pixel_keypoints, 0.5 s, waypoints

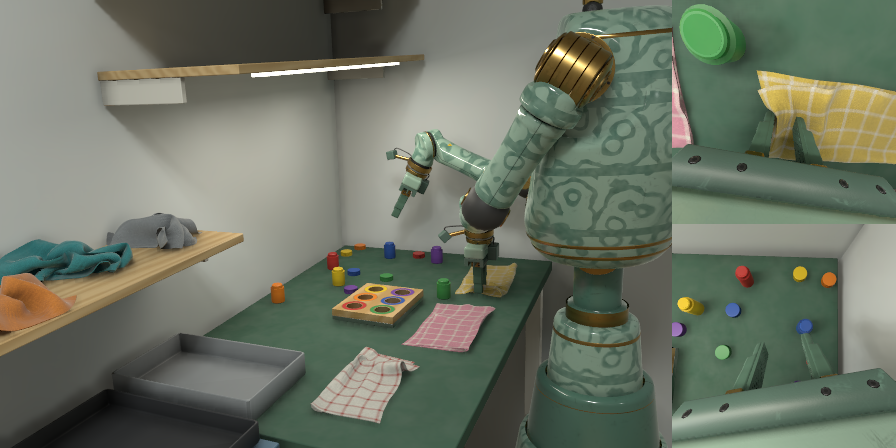R 173 -40 1886, -38 83 41, 21 -36 91, 45. L 359 153 1662, 9 94 33, 43 -33 84, 25. Base. Camera 579, -5 -97 -24

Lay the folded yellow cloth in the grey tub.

R578423501559483501561471501 L642525502645586502641596507 B500499500
